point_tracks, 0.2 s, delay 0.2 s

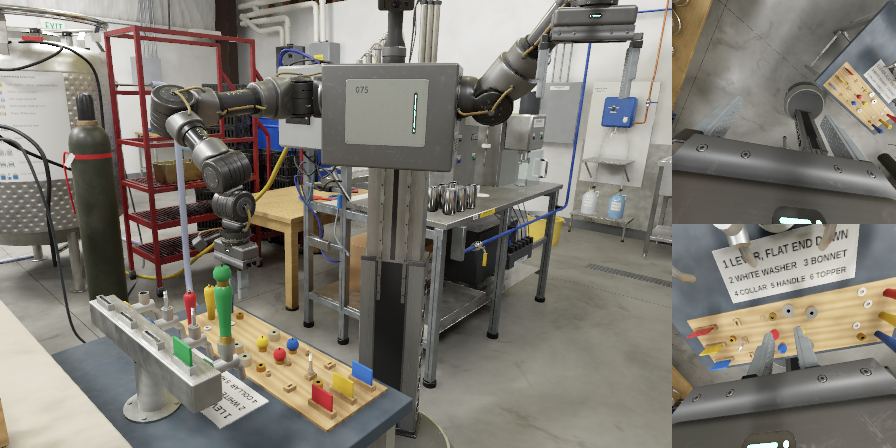R -230 158 1094, -1 96 27, -74 -19 64, 28. L 392 -213 743, -1 97 26, -95 -9 30, 110. Base. Camera 655, 1 -97 -26
0: (234.7, 241.4, 1.062)
1: (243.1, 293.0, 1.079)
2: (230.8, 287.3, 1.109)
10: (592.6, 7.9, 0.711)
11: (536.7, 89.3, 0.762)
12: (627.1, 90.0, 0.723)
base: (0.000, 0.000, 0.000)

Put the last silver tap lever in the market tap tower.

0: (278.1, 266.9, 1.057)
1: (285.6, 318.4, 1.074)
2: (272.3, 311.8, 1.105)
10: (592.5, 7.9, 0.712)
11: (536.6, 89.2, 0.763)
12: (626.9, 89.9, 0.724)
